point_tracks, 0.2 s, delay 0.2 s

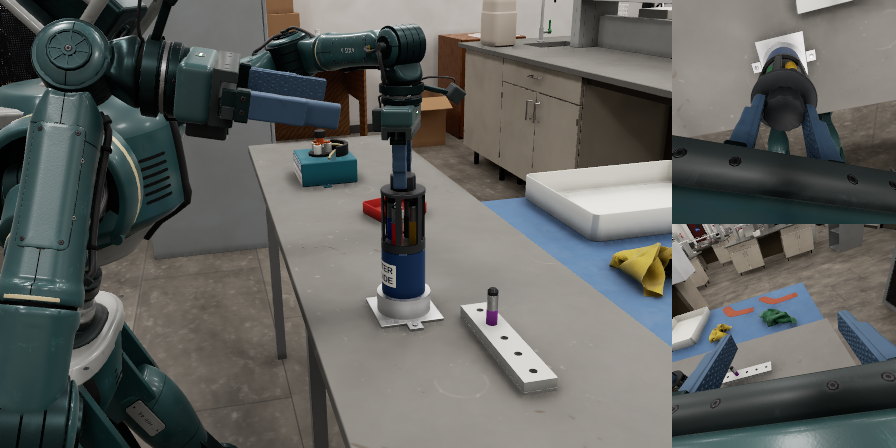R -16 -111 609, 98 11 16, 11 37 -92, 110. L 108 -76 1103, 4 94 34, -24 34 -91, 41. Base. Camera 553, -4 -94 -34
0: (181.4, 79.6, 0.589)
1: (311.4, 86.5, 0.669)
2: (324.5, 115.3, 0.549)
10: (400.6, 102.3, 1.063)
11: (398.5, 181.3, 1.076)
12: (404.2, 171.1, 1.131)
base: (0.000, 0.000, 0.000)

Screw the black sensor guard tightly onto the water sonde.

10: (400.4, 102.4, 1.063)
11: (389.2, 179.1, 1.090)
12: (413.2, 173.1, 1.117)
